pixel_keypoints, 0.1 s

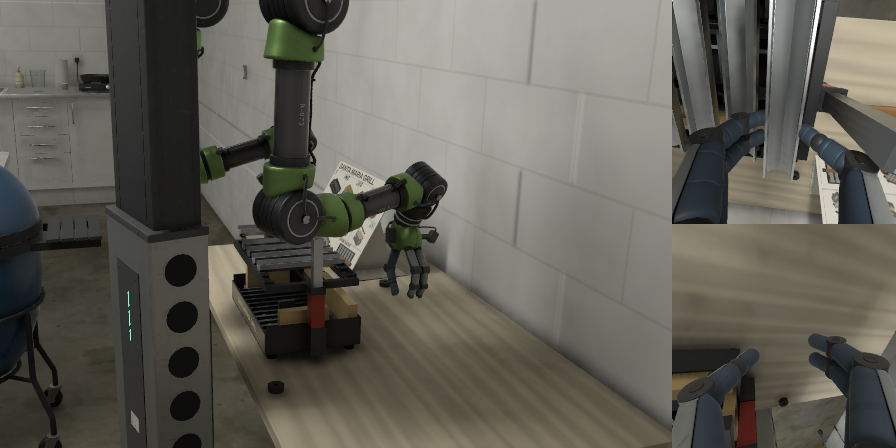R 149 141 1652, 1 100 -1, 52 -1 -85, 54, tips 0 -36 145, 12 35 147, -12 35 147. L -119 -3 1924, -3 98 20, -32 -20 93, 31, tips 0 23 144, 12 -25 146, -12 -25 146. Base. Camera 728, 2 -96 -26

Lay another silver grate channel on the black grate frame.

R567513500556594502579597498t500500500i500500500m500500500 L453437503450505499454509506t500469485i500529489m500528489 B500500500
